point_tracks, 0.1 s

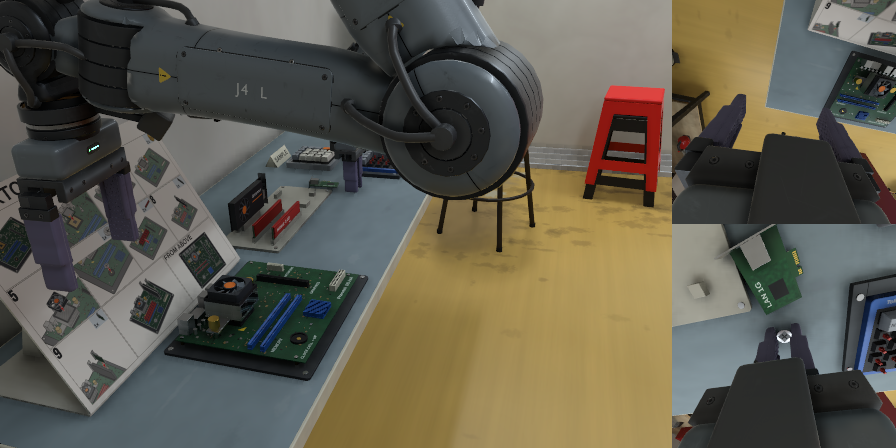R 39 -89 1452, 5 90 42, 33 -42 85, 19. L -238 27 642, 5 90 42, 27 -42 86, 94. Base. Camera 550, -5 -90 -42
0: (350.4, 131.1, 1.402)
1: (349.7, 186.4, 1.436)
2: (355.2, 180.0, 1.469)
10: (65.7, 132.8, 0.591)
11: (125.0, 225.7, 0.692)
12: (55.6, 278.9, 0.593)
base: (0.000, 0.000, 0.000)

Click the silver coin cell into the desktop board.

0: (350.4, 131.4, 1.402)
1: (350.2, 186.1, 1.440)
2: (354.8, 180.7, 1.467)
10: (65.7, 132.6, 0.592)
11: (125.0, 225.5, 0.692)
12: (55.6, 278.7, 0.593)
